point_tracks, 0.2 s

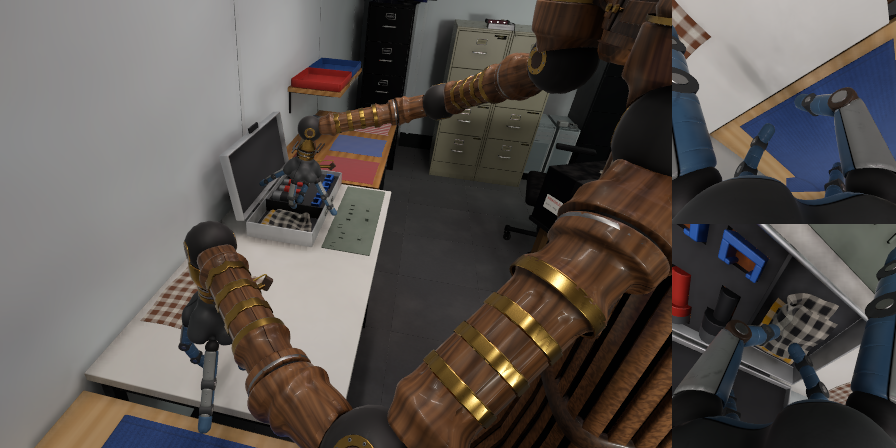R -141 -81 1476, -20 81 56, -37 46 -81, 24, tips 0 -21 179, 144 0 159, 0 22 179, -146 0 157. L -221 275 812, -6 85 53, 100 5 3, 50, tips 0 35 179, 146 0 157, 0 -34 179, -143 0 160. Base. Camera 1640, 6 -85 -53
0: (301.4, 171.5, 1.409)
1: (298.9, 198.0, 1.494)
2: (293.5, 203.1, 1.458)
3: (0.000, -0.021, 0.179)
4: (0.144, 0.000, 0.159)
5: (0.000, 0.022, 0.179)
6: (-0.146, 0.000, 0.157)
10: (218.5, 317.1, 0.748)
11: (241.4, 361.5, 0.813)
12: (206.2, 360.1, 0.810)
13: (0.000, 0.035, 0.179)
14: (0.146, 0.000, 0.157)
15: (0.000, -0.034, 0.179)
16: (-0.143, 0.000, 0.160)
base: (0.000, 0.000, 0.000)

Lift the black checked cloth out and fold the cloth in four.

0: (303.0, 172.4, 1.415)
1: (299.4, 198.7, 1.499)
2: (294.7, 203.9, 1.463)
4: (0.146, 0.000, 0.158)
6: (-0.145, 0.000, 0.158)
10: (218.4, 317.3, 0.748)
11: (241.5, 361.6, 0.813)
12: (206.2, 360.2, 0.811)
16: (-0.147, 0.000, 0.156)
